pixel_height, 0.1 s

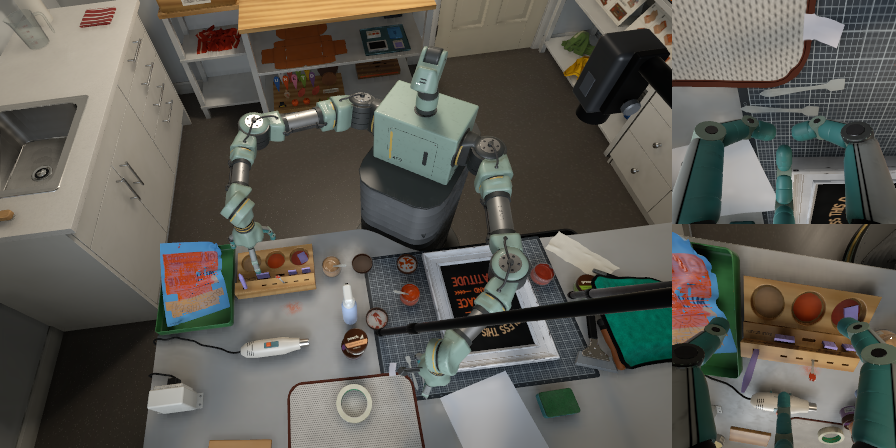R -337 1122 618, -4 100 -1, 96 3 -27, 132, tips 0 -74 147, 64 37 147, -64 37 147. L 193 1245 249, 0 100 1, -58 0 82, 21, tips 0 18 133, 16 -9 132, -16 -9 132. Base. Camera 1280, -6 84 53, 100 7 0

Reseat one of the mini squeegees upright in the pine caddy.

R265241145501491498510t500494500i508504499m492504499 L429375035500500500501t500500500i500500500m499500500 B500500500
